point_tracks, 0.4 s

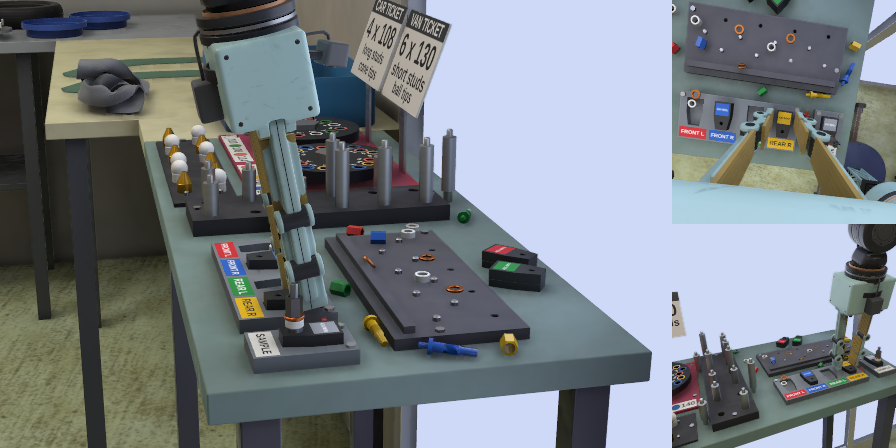R -34 49 1080, 18 93 33, 22 29 -93, 42. Camera 1208, 0 -96 -29
0: (275.1, 156.4, 1.040)
1: (293.6, 263.7, 1.109)
2: (305.9, 285.1, 1.051)

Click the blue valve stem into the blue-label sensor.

0: (290.4, 132.0, 1.025)
1: (307.7, 242.7, 1.093)
2: (319.2, 263.6, 1.035)
